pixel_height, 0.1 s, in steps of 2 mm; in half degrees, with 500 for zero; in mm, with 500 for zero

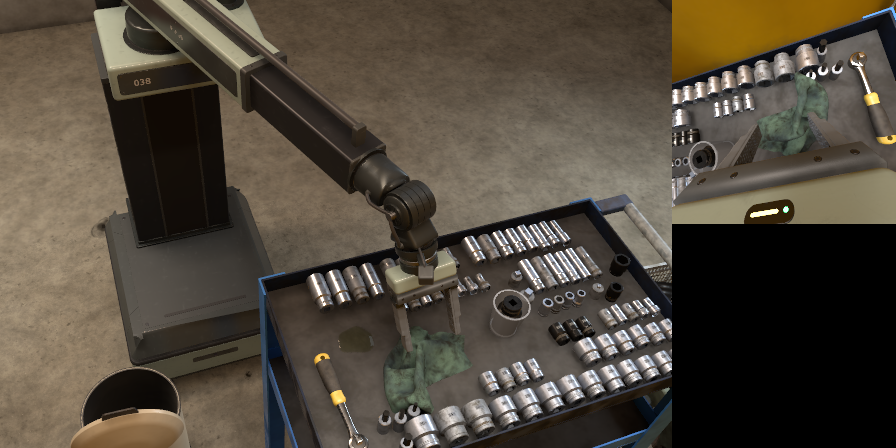R 226 1072 699, 24 91 -35, -93 11 -35, 80. Camera 2063, 4 75 66, 100 -5 0

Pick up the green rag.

R425336494505500500500
